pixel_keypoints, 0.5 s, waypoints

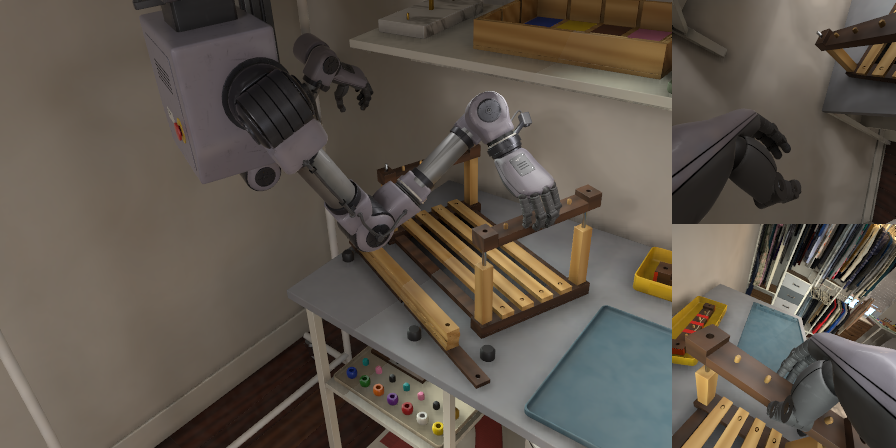R 393 -19 1217, 25 78 57, 45 42 -78, 34, tips 16 22 124, 23 71 126, 5 71 125, -13 70 122, -32 65 109. L 45 -321 1705, 1 59 81, -96 22 -15, 39, tips 15 -20 124, 23 -73 126, 5 -74 125, -13 -73 121, -34 -74 110. Base. Camera 924, -11 -84 -54

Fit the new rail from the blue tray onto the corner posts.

R696413504692484500707496509t503535487i498479494m500489497r500497499l499500500 L516271500503326500527320500t500500500i500500500m500500500r500500500l500500500 B500500500
